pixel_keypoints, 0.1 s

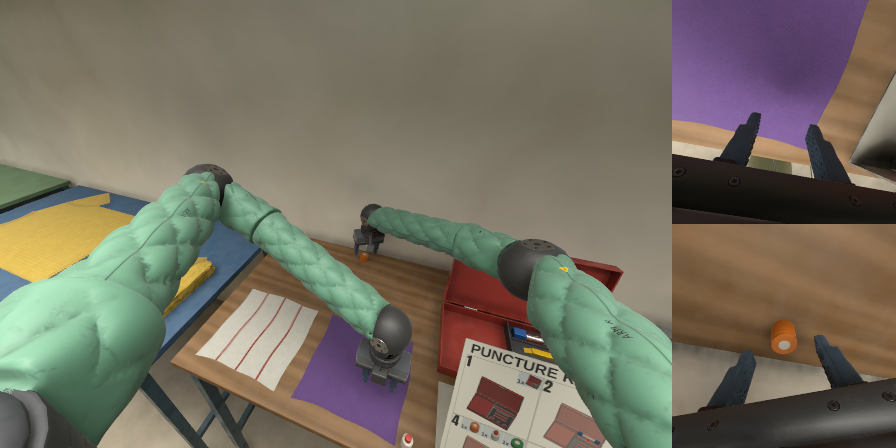R 121 110 1070, -4 66 75, -99 9 -13, 67. L 103 376 627, 0 82 57, 93 20 -29, 52. Base. Camera 756, 0 -83 -56

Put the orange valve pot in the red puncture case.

R531516514535541512519543515 L547692500556741500527724500 B500500500
